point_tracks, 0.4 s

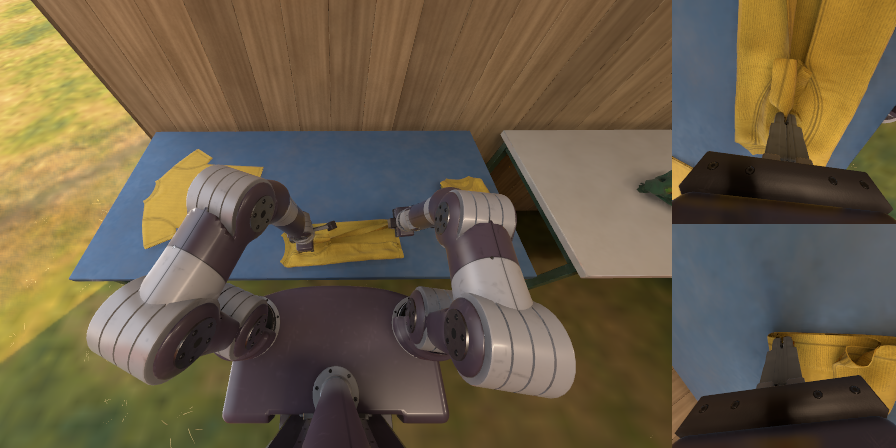R 216 4 834, -4 10 99, 9 99 -10, 2. L -98 64 789, -1 26 96, 10 96 -26, 4. Base. Head 0 60. Camera 751, 0 -50 -87
0: (404.4, 220.4, 0.715)
1: (392.8, 221.1, 0.835)
2: (393.5, 227.0, 0.833)
10: (302.8, 233.6, 0.674)
11: (307.4, 244.4, 0.786)
12: (306.9, 237.8, 0.793)
base: (0.000, 0.000, 0.000)
head: (0.000, 1.047)

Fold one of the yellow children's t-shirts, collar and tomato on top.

0: (404.4, 219.8, 0.711)
1: (392.8, 219.6, 0.833)
2: (394.1, 229.8, 0.828)
10: (302.8, 233.3, 0.672)
11: (307.5, 247.0, 0.781)
12: (306.8, 236.5, 0.792)
